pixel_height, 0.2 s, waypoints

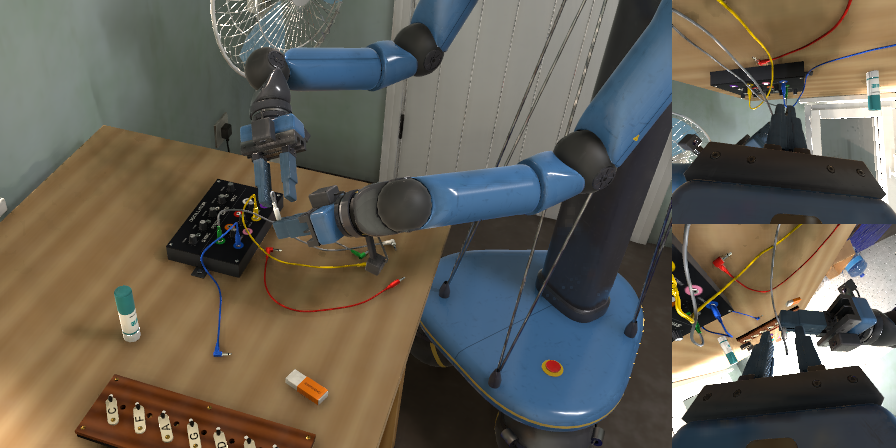R -69 732 942, 12 52 -84, 92 -38 -11, 32. L -55 762 900, -76 52 37, -54 -19 -82, 2. Camera 867, 2 64 77, 100 -3 0

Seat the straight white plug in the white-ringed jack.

R275203132501500500500 L284227104500499500498
